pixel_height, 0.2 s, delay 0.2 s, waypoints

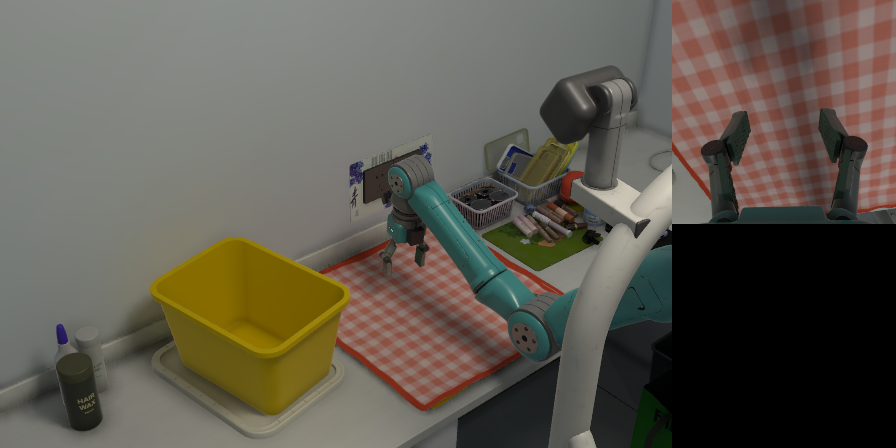R 123 1171 1686, -4 99 9, 90 0 43, 69. Camera 1260, -1 53 85, 100 2 0

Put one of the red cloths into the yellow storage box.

R433280054522508509460
